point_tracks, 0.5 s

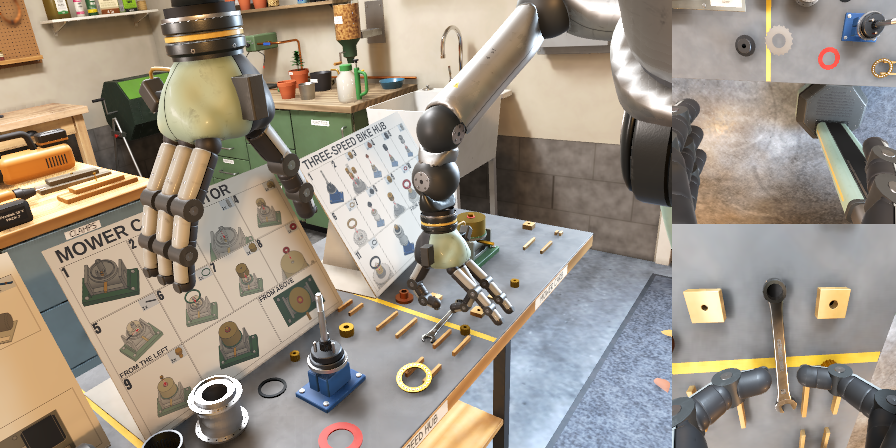R 190 149 926, 12 96 25, 79 6 -61, 18, tips 0 -18 129, 23 102 129, 0 17 131, -23 102 129. L -81 6 463, 11 92 38, 68 -35 65, 126, tips 0 76 145, 23 -74 147, 0 -74 147, -23 -74 147. Base. Camera 535, -11 -92 -39
0: (439.6, 242.9, 0.896)
1: (434.8, 307.4, 0.937)
2: (454.8, 310.8, 0.914)
3: (0.000, -0.018, 0.129)
4: (0.023, 0.102, 0.129)
5: (0.000, 0.017, 0.131)
6: (-0.023, 0.102, 0.129)
10: (214.1, 89.1, 0.418)
11: (302.0, 202.4, 0.511)
12: (166.9, 263.1, 0.416)
13: (0.000, 0.076, 0.145)
14: (0.023, -0.074, 0.147)
15: (0.000, -0.074, 0.147)
16: (-0.023, -0.074, 0.147)
base: (0.000, 0.000, 0.000)

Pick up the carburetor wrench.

0: (440.1, 249.6, 0.901)
1: (435.2, 313.7, 0.942)
2: (455.1, 317.3, 0.918)
5: (0.000, 0.017, 0.130)
6: (-0.023, 0.103, 0.129)
10: (214.1, 89.4, 0.418)
11: (301.9, 202.8, 0.510)
12: (166.7, 263.5, 0.416)
